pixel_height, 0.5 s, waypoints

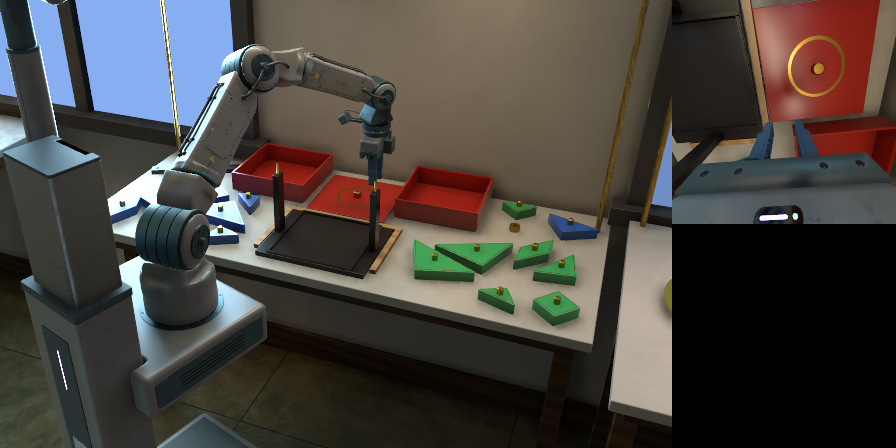R 100 822 1652, 1 100 0, 38 -1 93, 30. Base. Camera 939, 0 50 87, 100 0 0

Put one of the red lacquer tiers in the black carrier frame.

R300165112500500501500 B500500500
